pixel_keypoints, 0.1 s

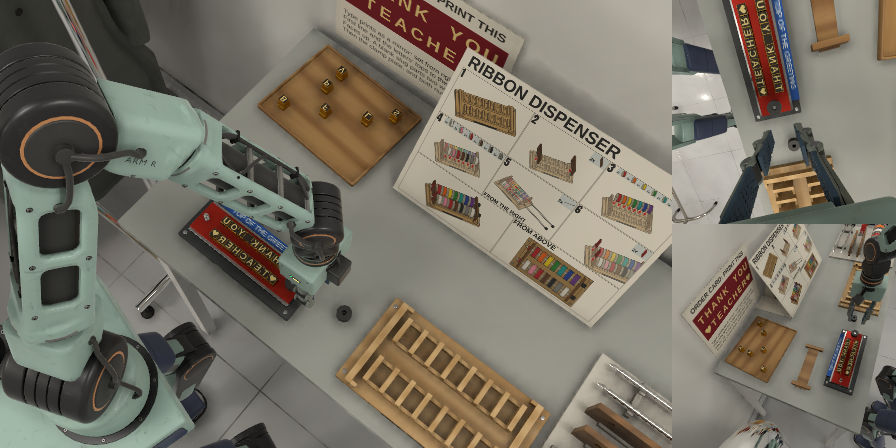R -32 99 1086, -3 39 92, 58 -74 33, 37. Camera 1129, 3 -39 -92

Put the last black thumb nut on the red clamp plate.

R486559501482621500487570503
